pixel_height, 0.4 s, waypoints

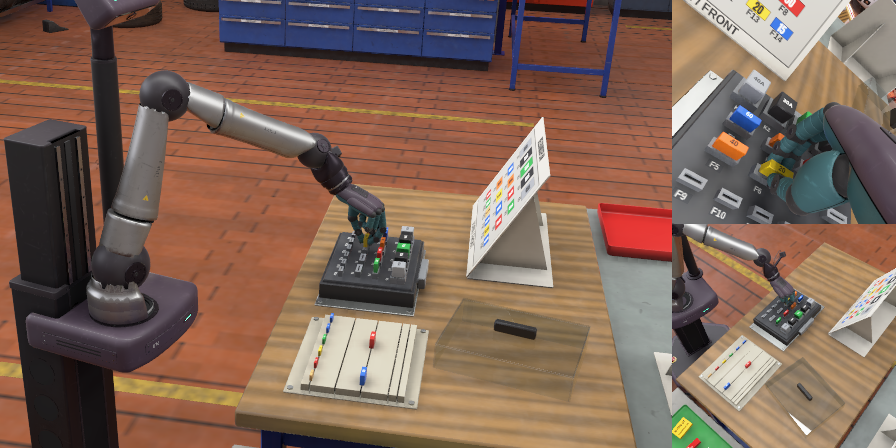R 98 857 1825, 5 100 -1, 98 -5 -17, 3, tips 16 36 123, 24 54 125, 9 54 125, -10 43 56, -22 42 51. Base. Camera 935, 1 41 91, 100 -3 0

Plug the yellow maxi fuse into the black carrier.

R365242066500500501497t502524490i497488495m497489494r500500500l500500500 B499500500
